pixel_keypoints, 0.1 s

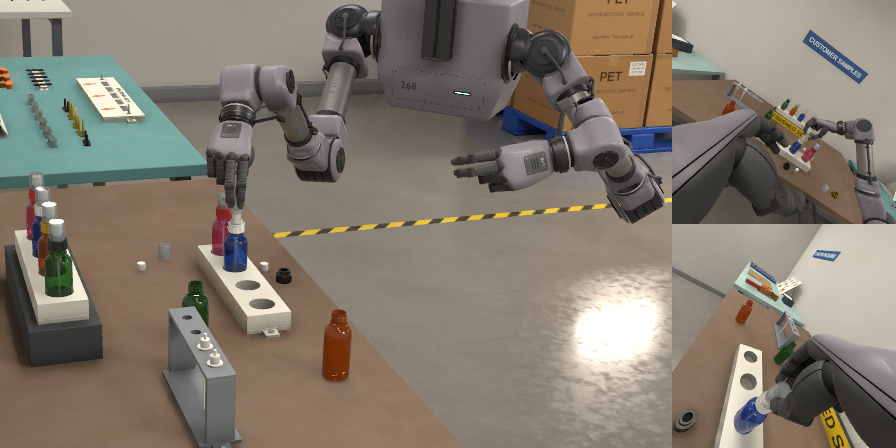R -173 -44 1888, -5 98 17, -4 17 -99, 17, tips 15 30 124, 22 62 125, 5 62 125, -12 43 56, -28 40 51. L 238 -109 1875, -75 8 66, 63 -24 74, 62, tips 15 -8 124, 24 -86 126, 5 -85 125, -11 -40 66, -27 -37 59. Base. Camera 787, 5 -94 -35

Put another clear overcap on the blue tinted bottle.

R404367503402466498401469506t502513496i499493498m500494498r500500500l500499501 L692394500t500501500i500500500m500500500r500500500l500500500 B500500500
